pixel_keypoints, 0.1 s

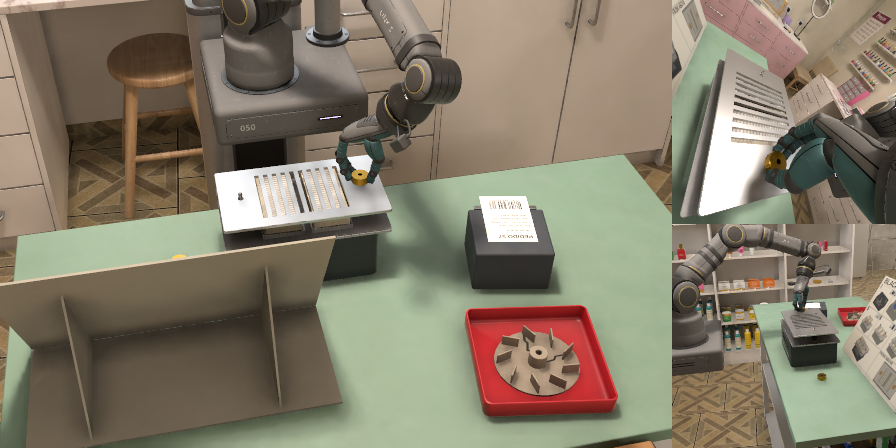R 38 -78 1392, 1 78 63, -87 -30 39, 20, tips 12 22 104, 21 54 105, 6 55 105. Base. Camera 1748, 0 -77 -64

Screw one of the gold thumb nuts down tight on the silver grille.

R525326499529429501518419500t506530487i496484494m498487495 B500500500
